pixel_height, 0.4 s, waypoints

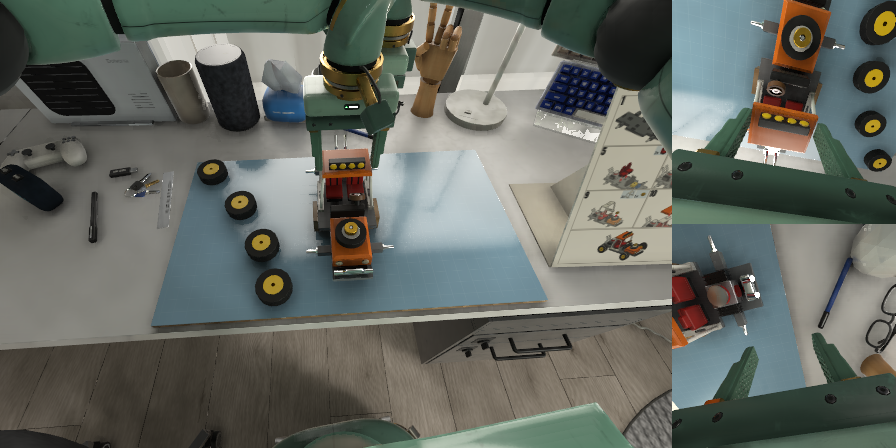R 77 326 476, 0 100 0, -6 0 100, 65. L 17 310 327, 0 100 0, -100 0 -6, 74. Base. Head -9 56. Camera 457, 0 83 56, 100 0 0

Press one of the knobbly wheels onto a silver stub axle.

R377109132 L342148170497492499494 B500500500
